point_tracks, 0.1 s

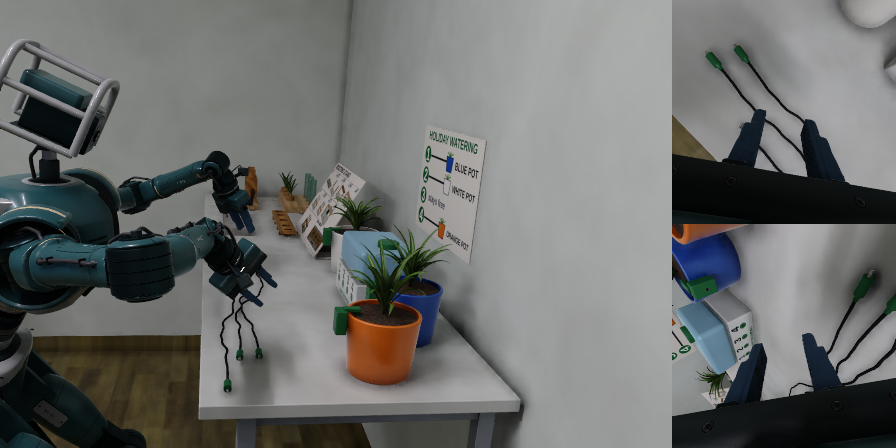R -151 142 1326, 46 56 69, -59 78 -23, 38. L -259 7 1810, 30 79 53, 73 17 -67, 38. Base. Camera 584, 8 -97 -23
0: (230.0, 261.2, 1.244)
1: (271.5, 279.7, 1.333)
2: (254.4, 302.0, 1.320)
10: (227.8, 191.1, 1.746)
11: (250.6, 227.4, 1.790)
12: (237.9, 223.8, 1.829)
base: (0.000, 0.000, 0.000)

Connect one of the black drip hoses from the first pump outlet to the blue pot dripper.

0: (230.7, 255.1, 1.281)
1: (269.8, 287.6, 1.350)
2: (249.9, 306.3, 1.328)
10: (228.1, 197.7, 1.762)
11: (250.5, 231.2, 1.821)
12: (235.7, 227.5, 1.852)
